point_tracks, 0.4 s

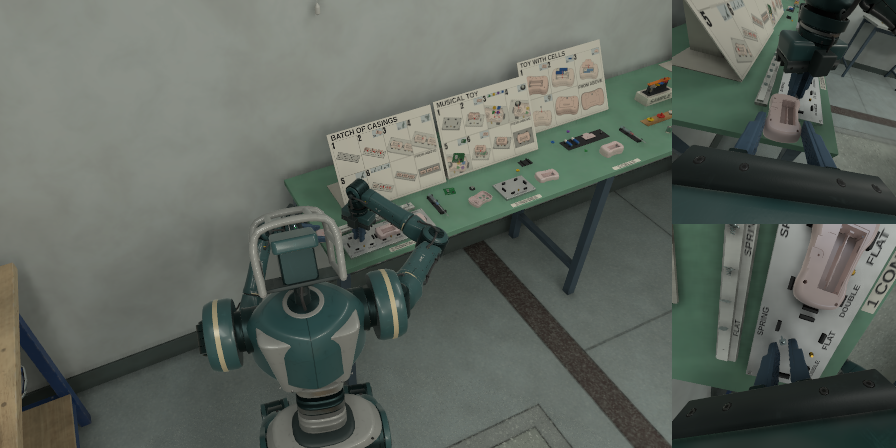R 80 44 1992, 5 73 68, 81 37 -46, 14. L -55 32 1935, 82 4 56, 43 61 -67, 49. Base. Camera 2242, -6 -73 -68
0: (357.3, 209.8, 1.911)
1: (354.1, 233.9, 2.000)
2: (362.2, 237.6, 1.984)
10: (287.6, 231.3, 1.867)
11: (322.8, 239.0, 1.912)
12: (314.4, 226.3, 1.958)
base: (0.000, 0.000, 0.000)

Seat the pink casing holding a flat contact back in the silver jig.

0: (357.5, 210.0, 1.913)
1: (354.7, 234.5, 2.000)
2: (361.6, 237.7, 1.987)
10: (287.6, 231.2, 1.868)
11: (322.4, 238.4, 1.914)
12: (314.8, 226.8, 1.957)
